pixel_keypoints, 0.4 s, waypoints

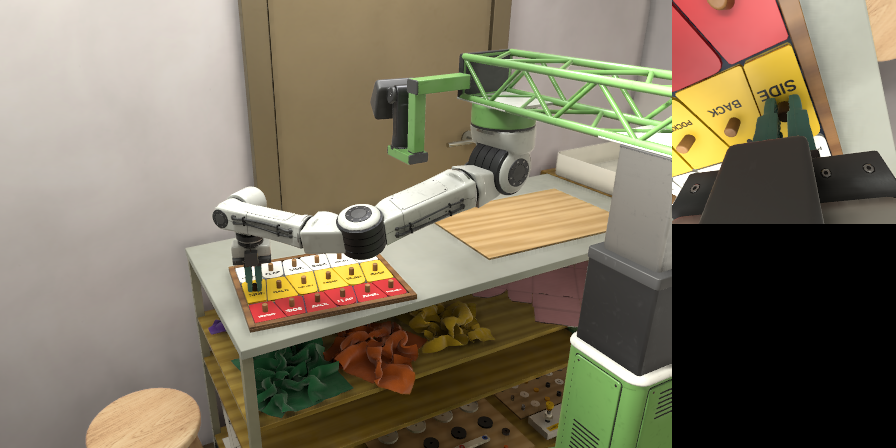R -209 158 1496, 3 92 40, -99 7 -9, 12. Base. Camera 762, -3 -92 -39

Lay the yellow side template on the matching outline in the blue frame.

R414530502423592501414593502 B500500500
